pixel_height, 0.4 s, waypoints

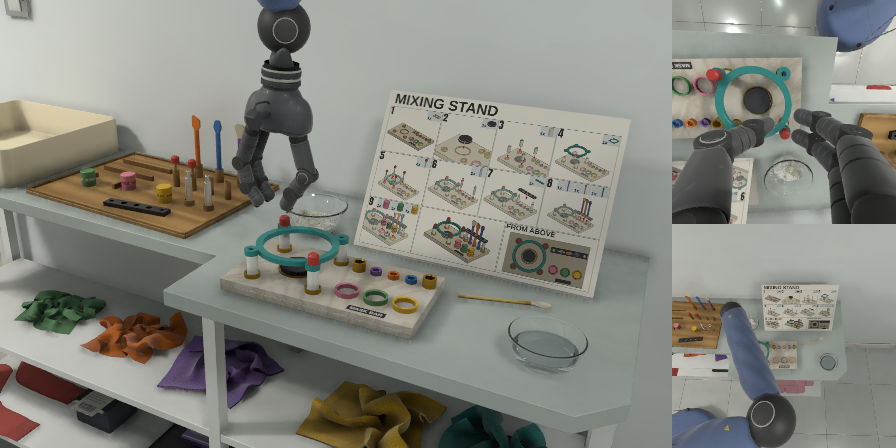R -87 378 988, -6 100 2, -87 -6 48, 23, tips 0 -24 177, 15 22 178, -15 21 178. Base. Camera 518, 1 40 92, 100 -3 0

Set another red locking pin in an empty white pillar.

R235158149500500500499t500501500i500500500m500500500 B500500500
